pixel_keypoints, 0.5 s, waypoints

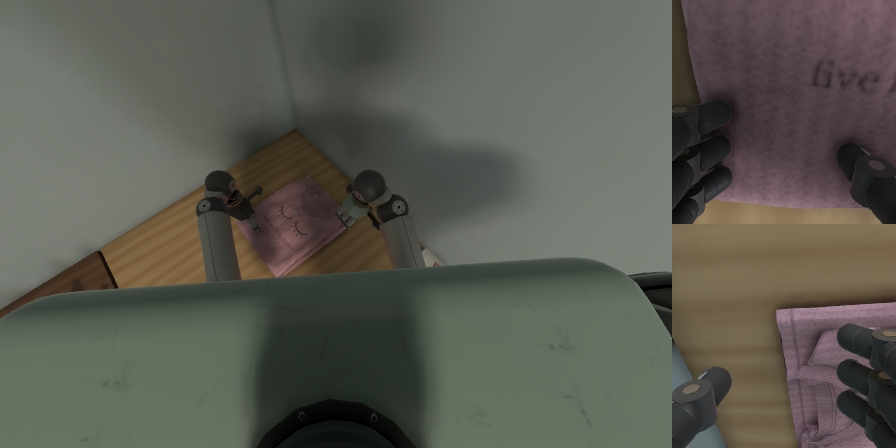R 63 -39 754, -6 21 97, -78 60 -18, 64, tips 0 -42 145, 23 40 146, 0 40 146, -23 40 146. L -314 -8 833, 3 44 90, 65 68 -35, 64, tips 0 41 145, 23 -39 147, 0 -40 147, -23 -40 147. Base. Head -4 66. Camera 786, 0 -41 -91

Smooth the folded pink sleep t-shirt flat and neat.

R524464500t500500500i500500500m500500500r500500500 L400467477421506476407480482t500501500i500499500m500500500r500500500 B500500500 E499500
